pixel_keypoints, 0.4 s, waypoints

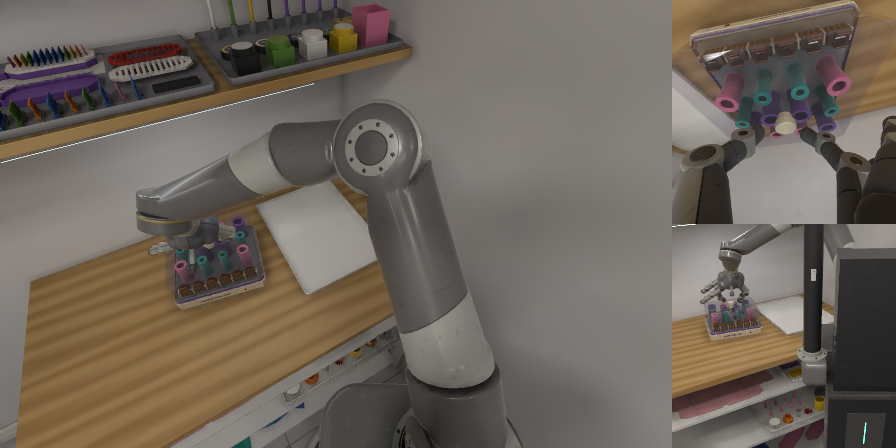R -338 36 801, -15 22 96, -99 4 -17, 47, tips 0 -38 176, 30 124 158, 0 32 178, -30 124 157. Base. Camera 778, 0 -66 -75

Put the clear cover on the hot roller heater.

R356491408387507423354509421t500500500i500501499m500505499r500499500 B500500500
